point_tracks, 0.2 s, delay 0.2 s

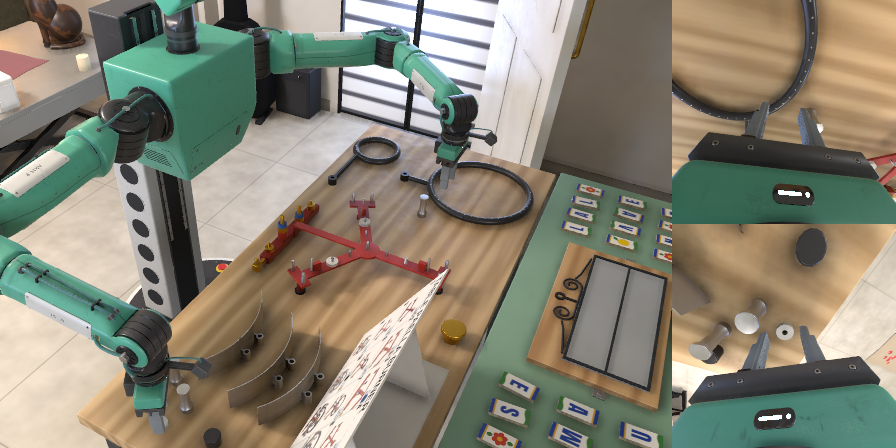R -320 347 1118, -4 78 62, 12 62 -78, 46. L 299 -119 1642, -3 79 62, -48 53 -70, 44. Base. Camera 1006, 3 -78 -62
0: (149.7, 371.4, 1.043)
1: (161.1, 397.9, 1.143)
2: (157.3, 429.0, 1.092)
10: (453.1, 139.4, 1.568)
11: (442.4, 184.3, 1.619)
12: (450.7, 172.8, 1.664)
base: (0.000, 0.000, 0.000)

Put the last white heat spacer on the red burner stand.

0: (151.0, 378.1, 1.056)
1: (162.3, 403.8, 1.155)
2: (158.5, 434.8, 1.104)
10: (453.1, 139.4, 1.568)
11: (442.4, 184.2, 1.620)
12: (450.7, 172.7, 1.664)
